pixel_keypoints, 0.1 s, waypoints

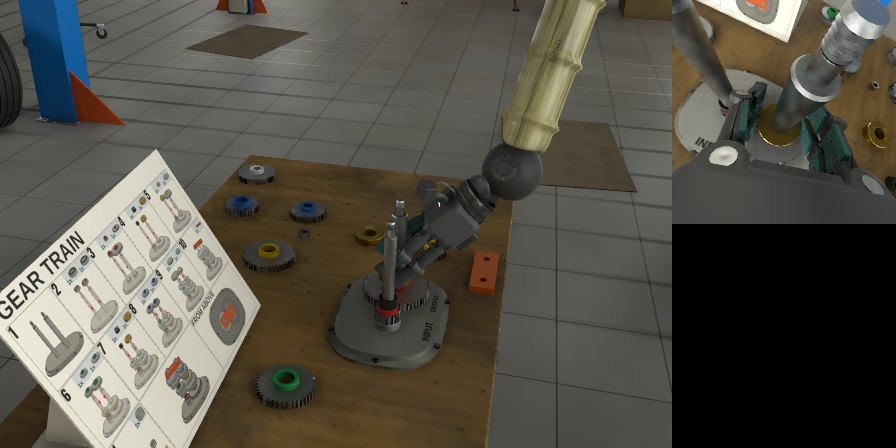R 90 59 1146, -73 59 36, 5 -47 88, 54. Base. Camera 688, 1 -88 -48

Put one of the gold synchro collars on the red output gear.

R614494504556577509555545500 B500500500
